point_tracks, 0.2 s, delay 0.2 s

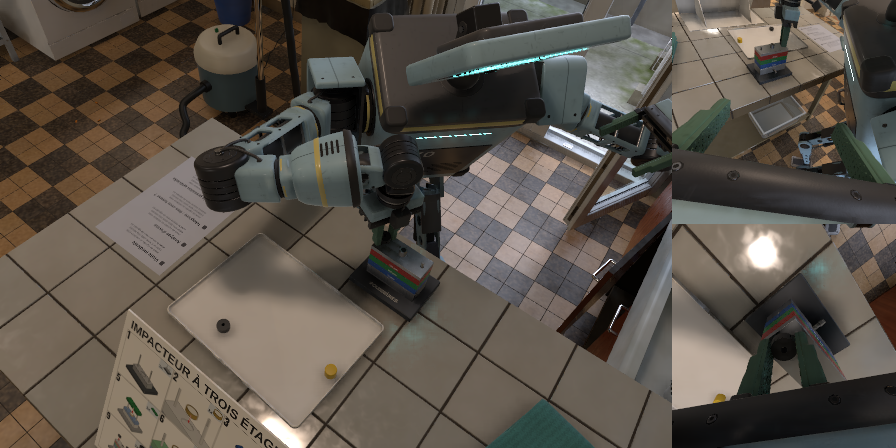R 98 24 1038, -6 62 78, 90 -31 31, 25. L 564 -147 1012, -90 39 18, -20 -75 62, 110. Base. Camera 950, 6 -62 -78
0: (392.2, 195.1, 0.944)
1: (374.0, 238.2, 1.031)
2: (393.3, 231.3, 1.045)
10: (683.6, 122.5, 0.990)
11: (603.7, 127.5, 1.053)
12: (640.0, 171.4, 0.971)
base: (0.000, 0.000, 0.000)

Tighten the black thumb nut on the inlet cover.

0: (391.7, 195.5, 0.943)
1: (374.6, 234.4, 1.037)
2: (392.1, 235.6, 1.037)
10: (683.5, 122.5, 0.990)
11: (603.6, 127.6, 1.052)
12: (639.9, 171.4, 0.971)
